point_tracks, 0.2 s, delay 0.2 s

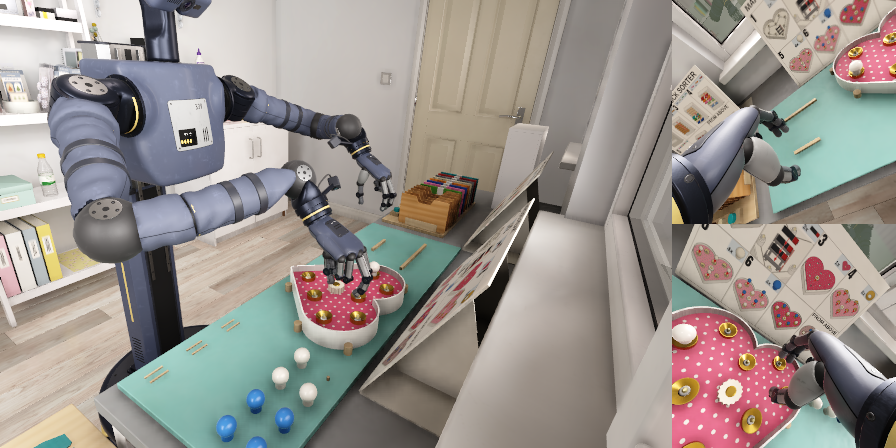R 17 116 731, -3 93 37, 84 23 -50, 48, tips 15 15 124, 24 78 125, 6 78 125, -10 40 65, -21 39 59. L 103 -60 1054, -6 92 39, -84 -26 48, 56, tips 15 -11 124, 24 -82 126, 6 -82 125, -10 -40 66, -22 -39 59. Base. Camera 489, 6 -92 -39
0: (346.2, 225.6, 0.686)
1: (329.5, 276.9, 0.748)
2: (358.9, 287.4, 0.714)
3: (0.015, 0.015, 0.124)
4: (0.024, 0.078, 0.125)
5: (0.006, 0.078, 0.125)
6: (-0.010, 0.040, 0.065)
7: (-0.021, 0.039, 0.059)
10: (375.7, 160.1, 1.007)
11: (359.9, 198.8, 1.072)
12: (383.6, 204.9, 1.035)
13: (0.015, -0.011, 0.124)
14: (0.024, -0.082, 0.126)
15: (0.006, -0.082, 0.125)
16: (-0.010, -0.040, 0.066)
17: (-0.022, -0.039, 0.059)
base: (0.000, 0.000, 0.000)

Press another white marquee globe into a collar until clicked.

0: (320.3, 244.9, 0.606)
1: (302.9, 299.9, 0.668)
2: (334.5, 313.6, 0.635)
5: (0.006, 0.079, 0.125)
6: (-0.010, 0.041, 0.066)
10: (375.6, 160.1, 1.006)
11: (359.8, 198.8, 1.071)
12: (383.6, 204.9, 1.035)
16: (-0.010, -0.041, 0.066)
17: (-0.021, -0.039, 0.059)
